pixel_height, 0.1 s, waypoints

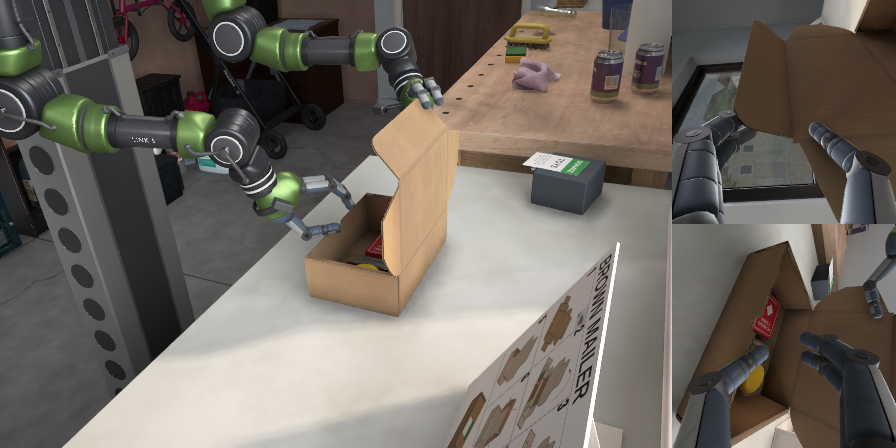R -36 494 916, 84 50 23, 48 -87 14, 35, tips 0 -26 145, 12 26 147, -12 26 146. L 142 359 974, 15 1 -99, 16 99 3, 57, tips 0 37 145, 12 -38 146, -12 -38 147. Base. Camera 607, -4 49 87, 100 8 0

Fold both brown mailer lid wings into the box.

R337217106500500500519t500481502i500500500m500500500 L429129232497499470501t500502501i500503500m500500500 B500500500
